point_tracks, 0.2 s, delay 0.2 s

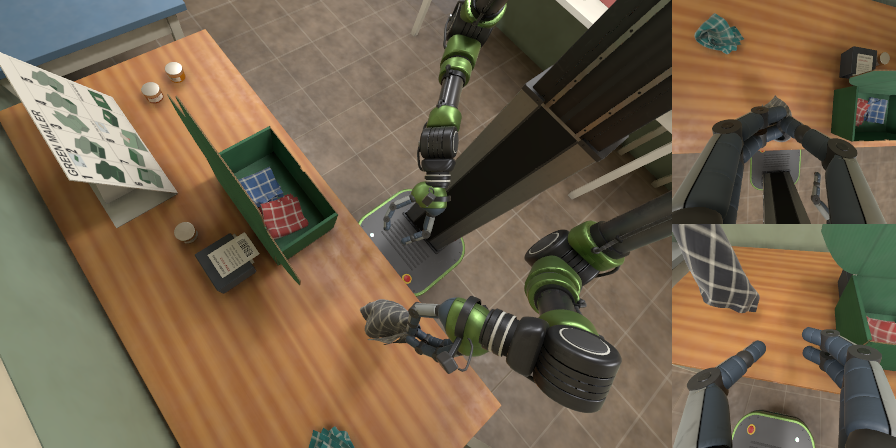R 155 20 791, -62 73 27, -75 -66 6, 40, tips 0 -29 145, 12 28 146, -12 28 146. L 139 194 560, -50 36 79, -54 -84 4, 0, tips 0 5 142, 12 -6 145, -12 -7 145. Base. Camera 934, 12 -32 -94
0: (430.2, 195.2, 0.758)
1: (405.6, 239.0, 0.789)
2: (387.5, 223.2, 0.793)
3: (0.000, -0.029, 0.145)
4: (0.012, 0.028, 0.146)
5: (-0.012, 0.028, 0.146)
10: (469.2, 324.6, 0.465)
11: (409.8, 326.9, 0.560)
12: (415.9, 336.4, 0.559)
13: (0.000, 0.005, 0.142)
14: (0.012, -0.006, 0.145)
15: (-0.012, -0.007, 0.145)
base: (0.000, 0.000, 0.000)

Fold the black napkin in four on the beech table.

0: (430.2, 195.1, 0.758)
1: (405.6, 238.9, 0.789)
2: (387.6, 223.2, 0.793)
3: (0.000, -0.028, 0.145)
10: (469.2, 324.8, 0.465)
11: (409.7, 327.0, 0.560)
12: (415.8, 336.6, 0.559)
13: (0.000, -0.004, 0.138)
14: (0.012, 0.001, 0.142)
15: (-0.012, 0.002, 0.141)
